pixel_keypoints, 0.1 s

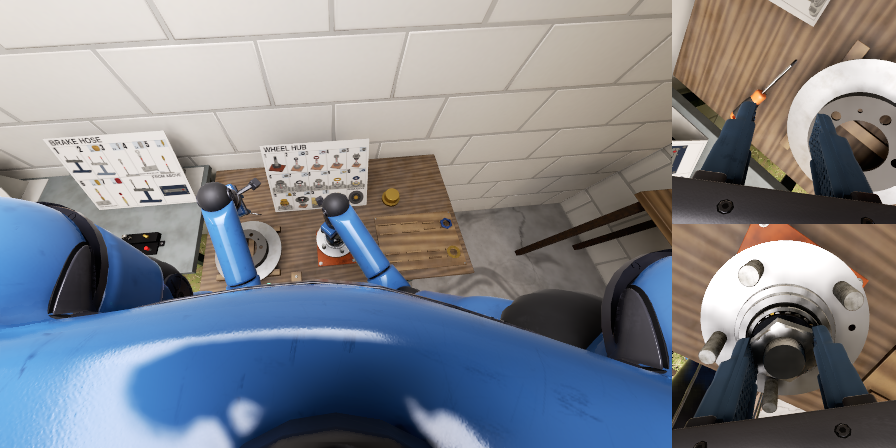R -1 39 832, 0 40 92, 68 -67 29, 45. L -318 -64 760, -12 0 99, 42 91 6, 44. Base. Camera 917, 0 -40 -92

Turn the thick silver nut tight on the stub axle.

R500493500492525497506503502 L394465500 B500500500
